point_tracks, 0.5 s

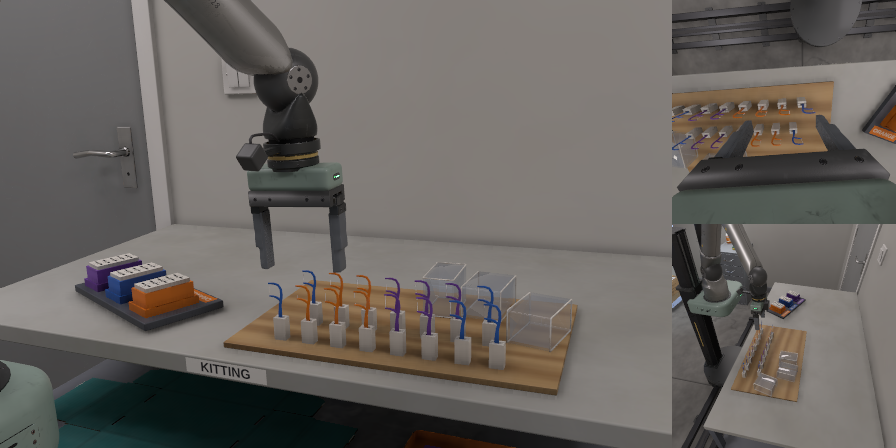R -43 45 862, 8 97 22, -92 -2 40, 90. Base. Camera 359, -5 -97 -23
0: (292.8, 165.1, 0.836)
1: (341.3, 260.5, 0.841)
2: (263.3, 257.2, 0.884)
base: (0.000, 0.000, 0.000)

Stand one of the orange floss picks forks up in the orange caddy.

0: (293.2, 171.6, 0.838)
1: (341.6, 266.8, 0.842)
2: (263.8, 263.2, 0.886)
